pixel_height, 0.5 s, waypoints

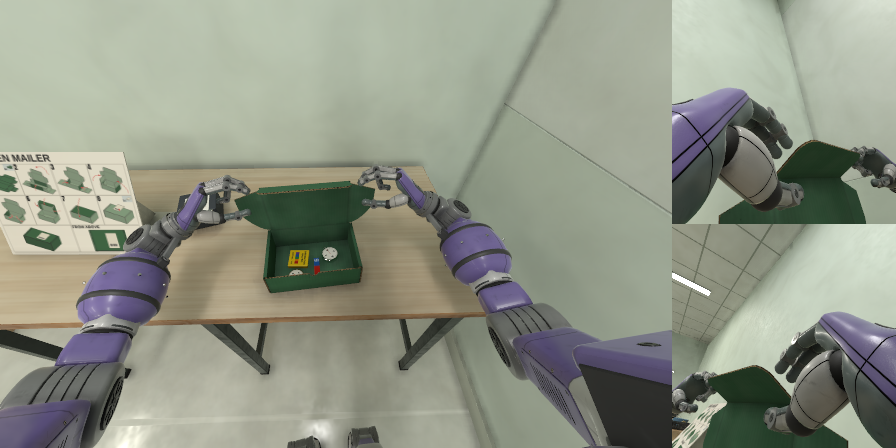R 70 335 419, -97 24 5, -21 -93 28, 37, tips 14 21 124, 23 74 125, 6 72 125, -10 40 65. L -208 336 384, 92 24 30, -14 93 -33, 37, tips 14 -22 124, 23 -75 125, 7 -72 125, -10 -40 65. Base. Camera 572, 0 73 69, 100 0 0

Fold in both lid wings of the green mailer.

R379184242445531474500t500500500i500498500m500500500r500500500 L226197241440469510499t500500500i500502500m500500500r500500500 B500500500
